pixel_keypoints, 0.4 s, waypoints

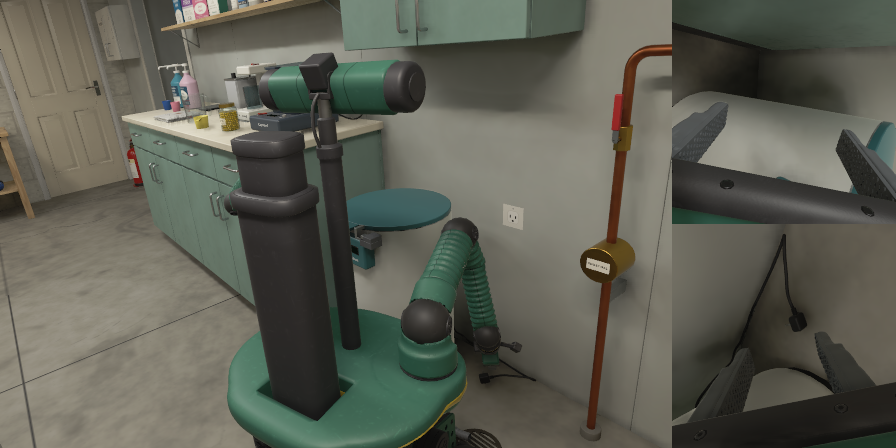R 508 433 1584, 31 46 83, -3 88 -48, 62. L -152 16 1673, 59 31 74, 51 -86 -6, 110. Base. Camera 1260, -11 -93 -36

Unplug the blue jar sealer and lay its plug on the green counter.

R651637474651633477654676474 L426444476 B500500500
